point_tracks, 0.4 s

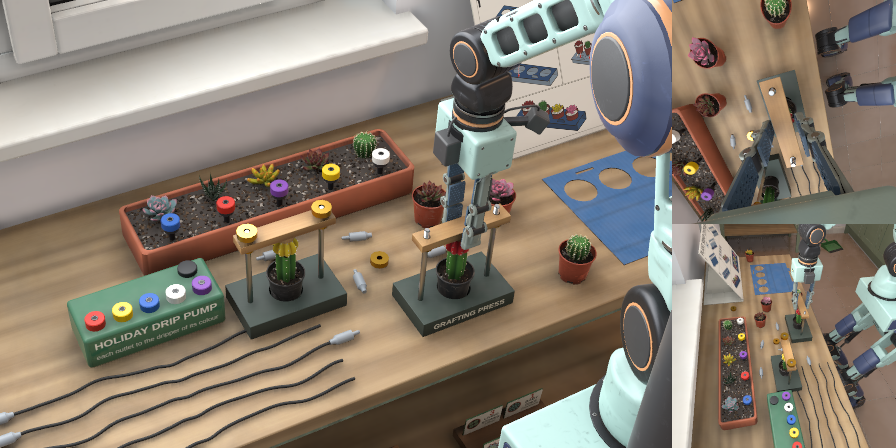R 171 -2 1514, -3 73 69, 45 62 -64, 37. Base. Camera 1183, 2 -73 -68
0: (471.1, 153.7, 1.432)
1: (450.6, 209.0, 1.533)
2: (472.4, 235.1, 1.496)
base: (0.000, 0.000, 0.000)

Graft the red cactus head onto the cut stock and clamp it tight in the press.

0: (471.0, 151.4, 1.430)
1: (448.4, 205.0, 1.533)
2: (474.3, 235.1, 1.491)
